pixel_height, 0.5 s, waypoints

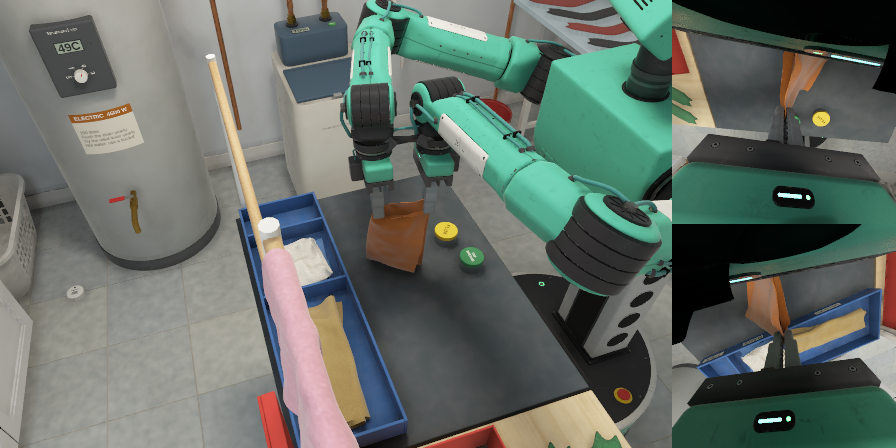R 46 704 722, 5 98 -18, 11 -18 -98, 4. L 141 706 733, -3 98 -18, -10 18 98, 3. Base. Camera 923, -3 71 70, 100 5 0

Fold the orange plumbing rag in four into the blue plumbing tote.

R368178270486530500502 L421182267486530501502 B500500500
